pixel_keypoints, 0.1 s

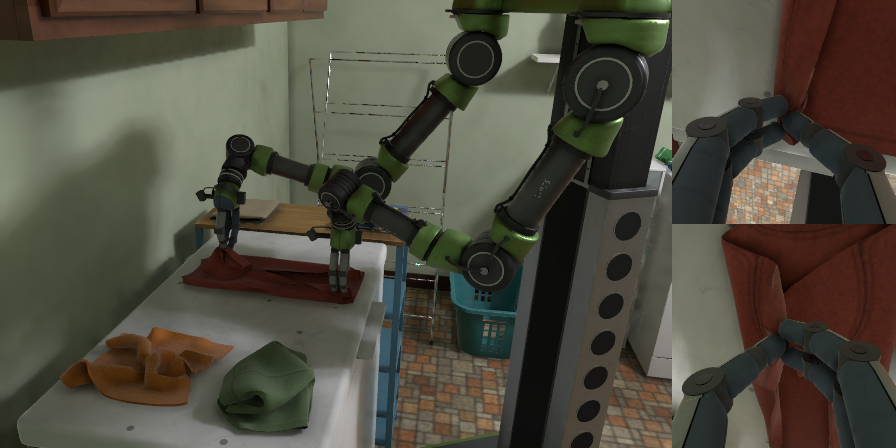R -275 48 1412, -7 99 13, 22 -12 97, 0, tips 0 -7 146, 12 5 147, -12 4 147. L 10 143 1311, -7 99 13, 21 -11 97, 0, tips 0 7 146, 12 -6 147, -12 -6 147. Base. Camera 1496, 2 -93 -36

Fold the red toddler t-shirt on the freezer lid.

R395462520392533518395531517t500516492i500489495m500487494 L508515507505589507502593502t500486493i500512495m500511495 B500500500
